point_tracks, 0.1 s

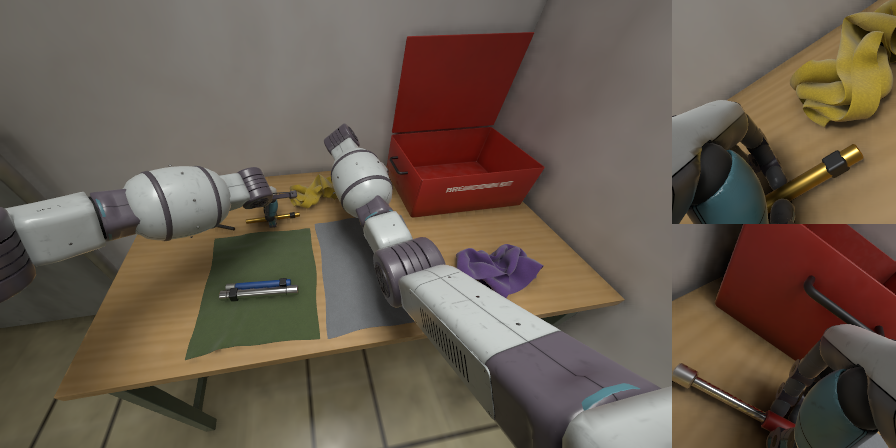R 127 -120 960, 1 70 71, 98 -16 15, 12, tips 22 41 153, 31 73 154, 6 75 155. L -215 -16 892, 0 71 71, 22 69 -69, 4, tips 24 -39 133, 27 -70 135, 9 -56 79. Base. Head -12 45. Camera 1420, 0 -71 -71
0: (372.4, 162.6, 0.874)
1: (365.1, 191.3, 0.958)
2: (373.4, 190.1, 0.962)
3: (0.022, 0.041, 0.153)
4: (0.031, 0.073, 0.154)
5: (0.006, 0.075, 0.155)
10: (266.0, 190.6, 0.807)
11: (272.6, 220.6, 0.883)
12: (272.3, 215.9, 0.900)
13: (0.024, -0.039, 0.133)
14: (0.027, -0.070, 0.135)
15: (0.009, -0.056, 0.079)
base: (0.000, 0.000, 0.000)
head: (-0.211, 0.786)

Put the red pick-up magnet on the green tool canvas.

0: (372.8, 160.1, 0.866)
1: (367.0, 189.1, 0.950)
2: (372.2, 188.3, 0.953)
3: (0.023, 0.058, 0.148)
4: (0.030, 0.063, 0.151)
5: (0.007, 0.069, 0.152)
10: (265.3, 187.8, 0.799)
11: (272.0, 217.9, 0.877)
12: (271.7, 214.0, 0.891)
13: (0.025, -0.044, 0.132)
14: (0.028, -0.066, 0.133)
